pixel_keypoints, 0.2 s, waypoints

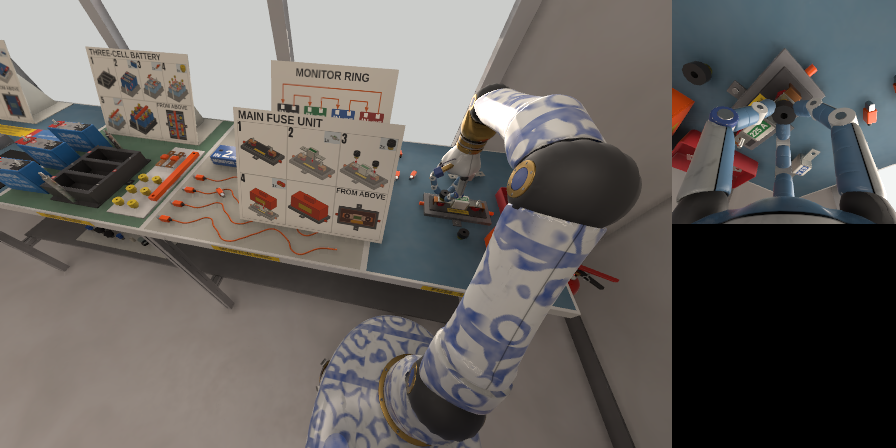R 320 -92 673, 1 62 79, -6 -78 62, 21, tips 0 -19 146, 16 11 146, -15 7 146. Base. Camera 541, 0 -61 -79

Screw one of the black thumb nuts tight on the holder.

R625399499606456507608447492t500511495i490493495m513493493 B500500500
